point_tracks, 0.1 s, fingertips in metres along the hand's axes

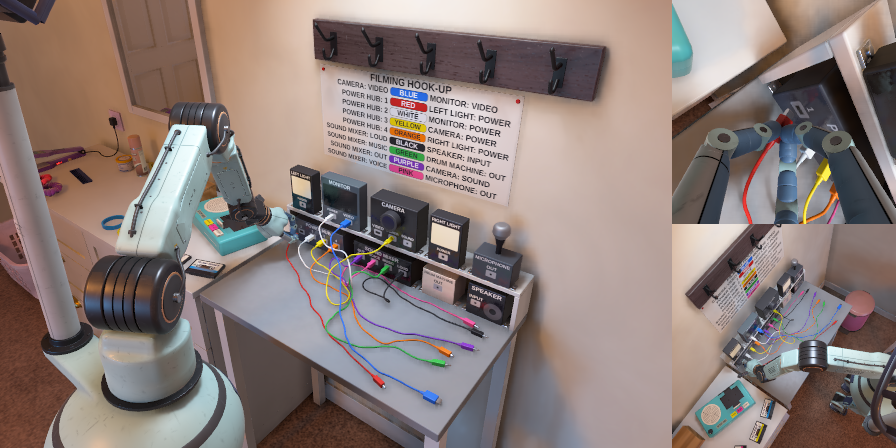R -134 30 1554, 46 33 83, 89 -16 -43, 3, tips 0 -12 146, 4 2 143, -8 10 147. Base. Camera 863, -4 -86 -51
0: (268.5, 219.4, 1.455)
1: (287.5, 233.3, 1.559)
2: (294.0, 232.2, 1.549)
3 thumb: (0.000, -0.012, 0.146)
4 index: (0.004, 0.002, 0.143)
5 middle: (-0.008, 0.010, 0.147)
base: (0.000, 0.000, 0.000)

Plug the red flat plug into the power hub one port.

0: (264.6, 221.8, 1.440)
1: (284.0, 235.1, 1.544)
2: (289.7, 233.9, 1.536)
3 thumb: (0.000, -0.008, 0.145)
5 middle: (-0.003, 0.003, 0.143)
